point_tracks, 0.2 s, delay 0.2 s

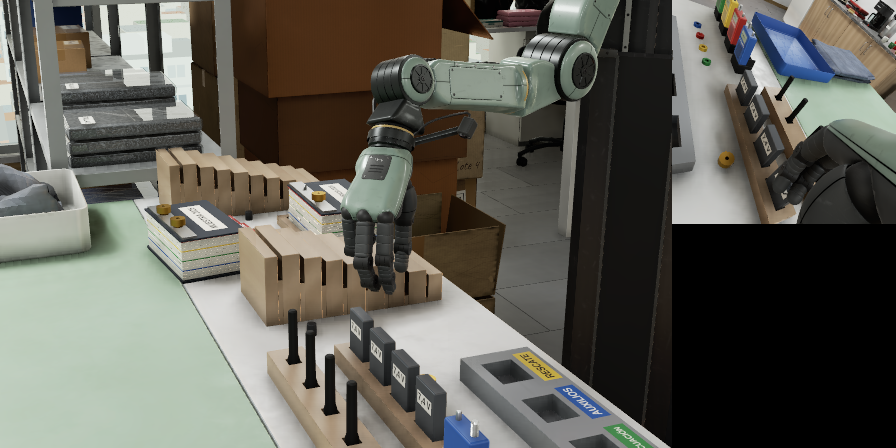R 75 63 1297, 9 93 35, -45 35 -82, 46, tips 19 23 149, 30 89 150, 9 88 150, -13 49 80. Base. Camera 583, -1 -95 -31
0: (384.1, 185.9, 1.254)
1: (399.8, 260.0, 1.324)
2: (380.4, 279.1, 1.269)
3: (0.019, 0.023, 0.149)
4: (0.030, 0.089, 0.150)
5: (0.009, 0.088, 0.150)
6: (-0.013, 0.049, 0.080)
base: (0.000, 0.000, 0.000)

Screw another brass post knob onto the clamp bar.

0: (402.9, 201.8, 1.209)
1: (408.2, 278.2, 1.281)
2: (403.3, 299.0, 1.219)
3: (0.019, 0.024, 0.148)
4: (0.031, 0.089, 0.150)
